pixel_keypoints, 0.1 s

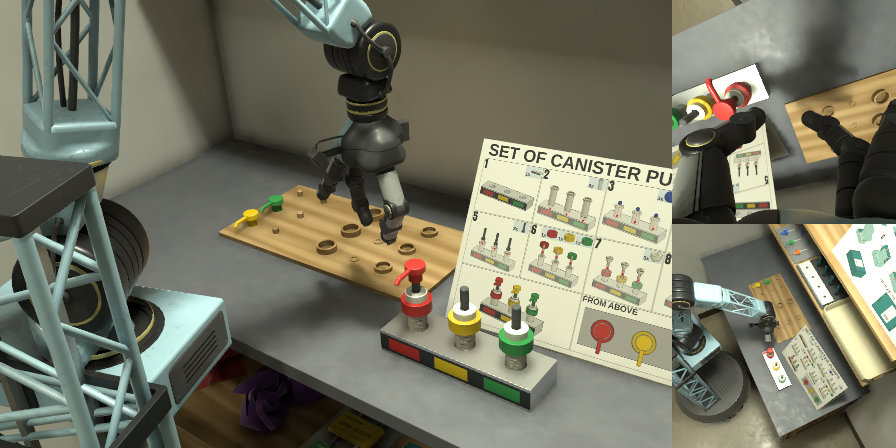R 63 -5 1246, 10 87 48, -47 -39 80, 44, tips 0 -35 176, 30 122 160, 0 33 178, -30 124 157. Camera 1637, -10 -87 -48

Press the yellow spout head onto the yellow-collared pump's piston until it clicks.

R513387540530500538510475539t500500500i500504497m500500500r500500500
